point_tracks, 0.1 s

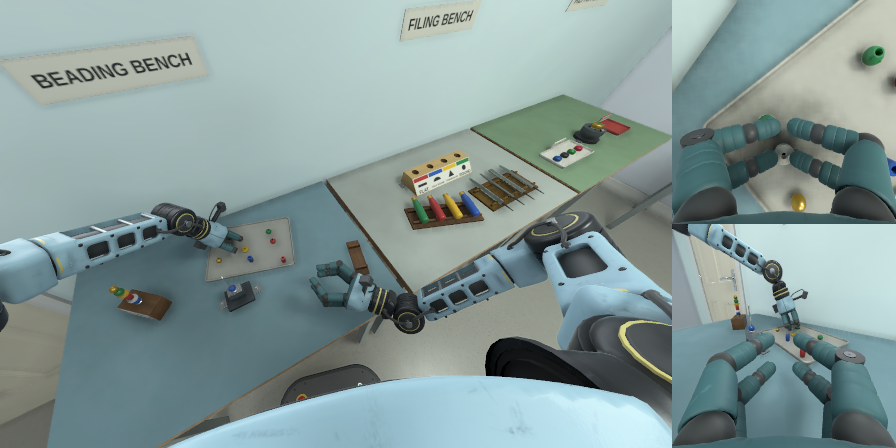R -42 133 552, -93 -30 22, 37 -73 57, 18, tips 19 -17 132, 19 17 131, -19 17 131, -19 -17 131. L -338 55 724, 16 30 94, 90 34 -26, 4, tips 19 10 109, 19 -11 109, -19 -13 110, -19 13 110. Base. Camera 617, 0 -61 -79
0: (364.7, 295.1, 0.525)
1: (314.7, 284.1, 0.541)
2: (321.1, 270.5, 0.563)
3: (0.019, -0.017, 0.132)
4: (0.019, 0.017, 0.131)
5: (-0.019, 0.017, 0.131)
6: (-0.019, -0.017, 0.131)
10: (204.1, 230.0, 0.611)
11: (233.4, 241.3, 0.721)
12: (227.5, 238.6, 0.728)
13: (0.019, 0.010, 0.109)
14: (0.019, -0.011, 0.109)
15: (-0.019, -0.013, 0.110)
16: (-0.019, 0.013, 0.110)
base: (0.000, 0.000, 0.000)

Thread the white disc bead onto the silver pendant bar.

0: (364.4, 294.9, 0.526)
1: (314.4, 284.1, 0.541)
2: (321.0, 270.3, 0.564)
3: (0.019, -0.018, 0.132)
10: (204.3, 230.5, 0.613)
11: (233.0, 241.5, 0.724)
12: (228.2, 239.2, 0.729)
13: (0.019, 0.005, 0.109)
14: (0.019, -0.006, 0.109)
15: (-0.019, -0.013, 0.109)
16: (-0.019, 0.014, 0.109)
